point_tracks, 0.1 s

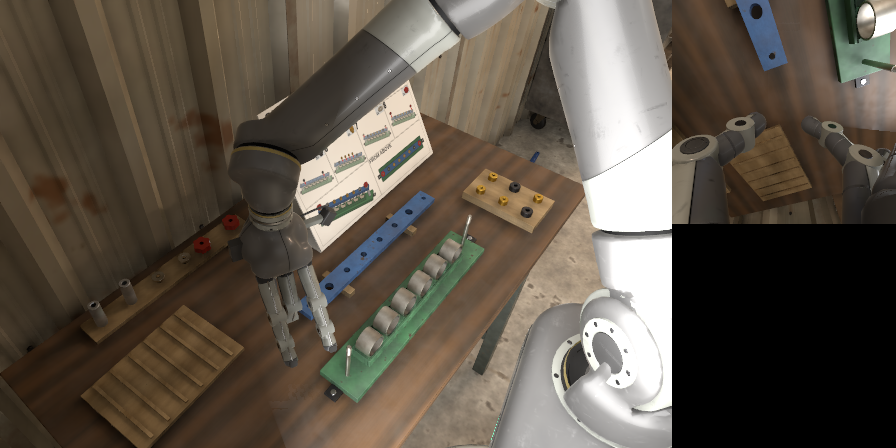R -95 117 859, -3 72 69, 47 62 -62, 40, tips 0 -33 176, 30 125 157, 0 30 178, -30 118 163. Base. Camera 816, 2 -70 -72
0: (272.4, 243.8, 0.776)
1: (268.9, 282.6, 0.878)
2: (283.8, 308.7, 0.841)
3: (0.000, -0.033, 0.176)
4: (0.030, 0.125, 0.157)
5: (0.000, 0.030, 0.178)
6: (-0.030, 0.118, 0.163)
base: (0.000, 0.000, 0.000)

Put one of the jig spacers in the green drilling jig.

0: (240.2, 236.7, 0.784)
1: (241.1, 274.5, 0.887)
2: (250.4, 302.0, 0.848)
4: (0.030, 0.124, 0.157)
6: (-0.030, 0.124, 0.156)
